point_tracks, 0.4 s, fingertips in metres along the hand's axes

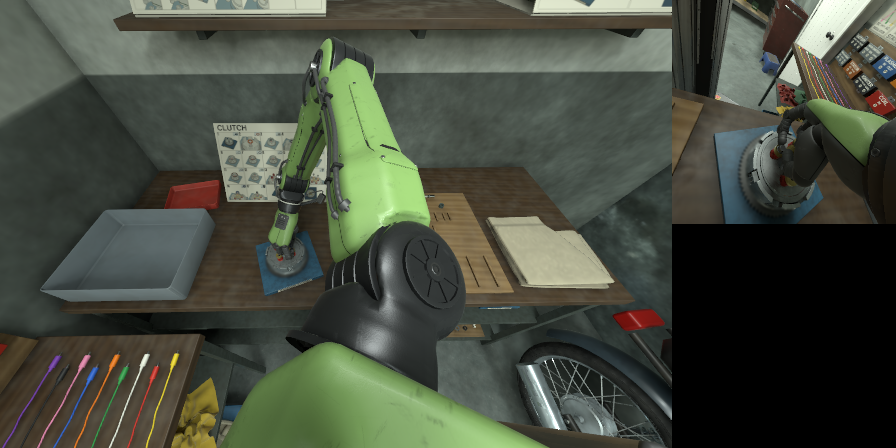R -140 81 692, 0 62 79, -40 72 -56, 0, tips 11 37 106, 26 53 108, 7 45 69, -11 41 61. Base. Head -66 52. Camera 690, 0 -61 -79
0: (282.5, 225.8, 0.598)
1: (291.3, 246.8, 0.698)
2: (288.0, 251.9, 0.686)
3 thumb: (0.011, 0.037, 0.106)
4 index: (0.026, 0.053, 0.108)
5 middle: (0.007, 0.045, 0.069)
6 ring: (-0.011, 0.041, 0.061)
base: (0.000, 0.000, 0.000)
head: (-1.153, 0.909)

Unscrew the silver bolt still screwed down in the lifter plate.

0: (282.8, 225.8, 0.599)
1: (291.9, 246.4, 0.700)
2: (288.0, 252.4, 0.686)
3 thumb: (0.014, 0.033, 0.106)
4 index: (0.022, 0.060, 0.108)
5 middle: (0.006, 0.045, 0.068)
